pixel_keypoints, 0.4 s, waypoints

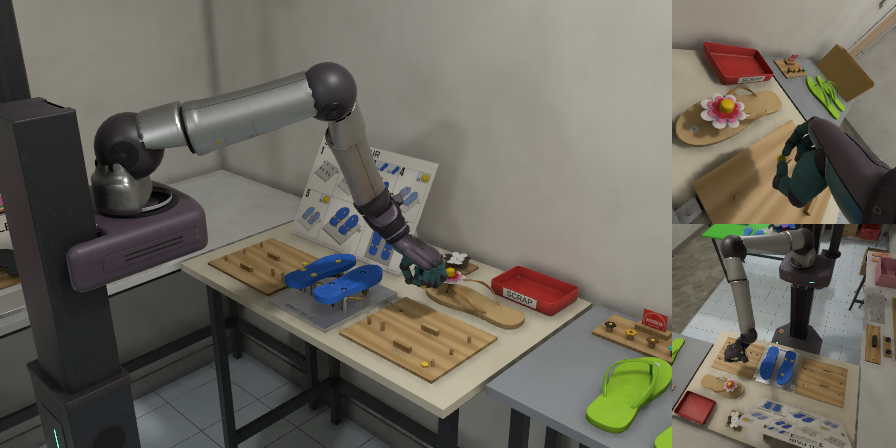R 194 143 1529, 4 92 39, 94 10 -34, 2, tips 18 34 107, 18 57 108, 7 45 65, -10 42 58, -22 41 53. Base. Camera 800, -3 -92 -38

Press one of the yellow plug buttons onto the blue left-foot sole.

R547498548544570545551571548t500503499i501496498m500500500r500499501l500500500 B500500500
